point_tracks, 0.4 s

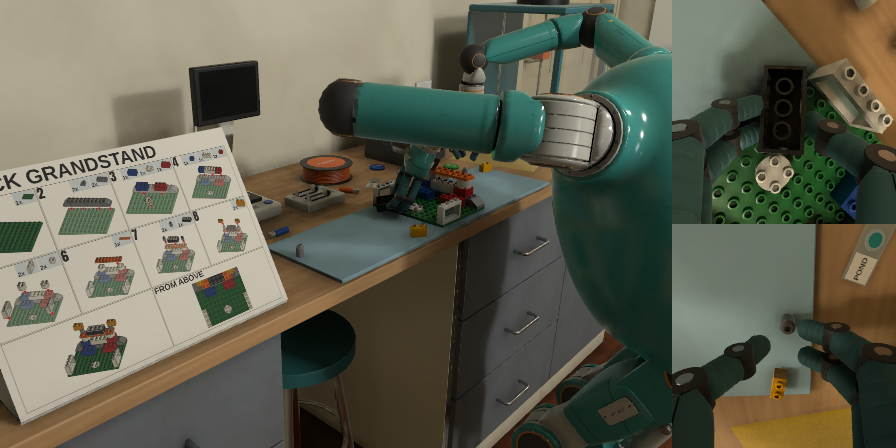R 335 -181 1596, 1 93 37, -72 -25 65, 20, tips 0 -19 146, 12 18 147, -12 18 147. L 131 -54 1366, -36 73 58, 5 -61 79, 26, tips 0 21 145, 12 -22 146, -12 -22 146. Base. Camera 494, 0 -93 -37
0: (469.4, 105.5, 1.552)
1: (472.7, 153.8, 1.583)
2: (459.2, 151.0, 1.609)
3: (0.000, -0.019, 0.146)
4: (0.012, 0.018, 0.147)
5: (-0.012, 0.018, 0.147)
10: (419.0, 155.0, 1.297)
11: (394.6, 192.3, 1.385)
12: (395.2, 204.5, 1.348)
13: (0.000, 0.021, 0.145)
14: (0.012, -0.022, 0.146)
15: (-0.012, -0.022, 0.146)
base: (0.000, 0.000, 0.000)

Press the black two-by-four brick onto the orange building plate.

0: (469.3, 105.5, 1.552)
1: (472.7, 153.8, 1.583)
2: (459.1, 151.0, 1.609)
4: (0.012, 0.019, 0.147)
10: (419.5, 151.8, 1.294)
11: (395.0, 191.4, 1.376)
12: (395.4, 199.6, 1.351)
13: (0.000, 0.005, 0.139)
14: (0.012, -0.010, 0.142)
15: (-0.012, -0.010, 0.143)
